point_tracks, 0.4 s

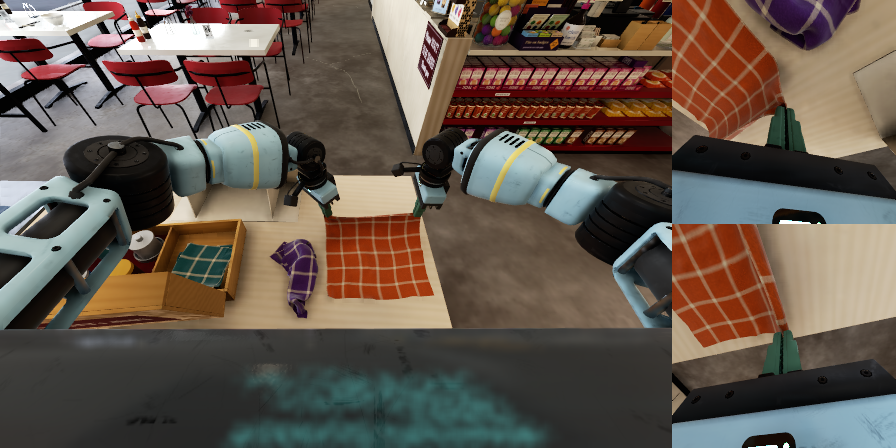R 230 -35 690, -1 61 79, 1 -79 61, 2. L -26 -35 692, 21 58 79, -62 -55 57, 2. Base. Head 0 52. Camera 623, 0 -62 -78
0: (430.6, 178.6, 0.595)
1: (417.6, 213.6, 0.683)
2: (416.1, 207.8, 0.697)
10: (314.3, 180.0, 0.597)
11: (323.7, 208.5, 0.698)
12: (328.3, 212.5, 0.686)
base: (0.000, 0.000, 0.000)
head: (-0.002, 0.899)

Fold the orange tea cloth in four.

0: (436.8, 184.5, 0.562)
1: (422.1, 219.0, 0.654)
2: (420.7, 212.8, 0.666)
10: (313.4, 186.2, 0.564)
11: (323.2, 213.9, 0.668)
12: (328.1, 218.6, 0.655)
head: (-0.004, 0.899)
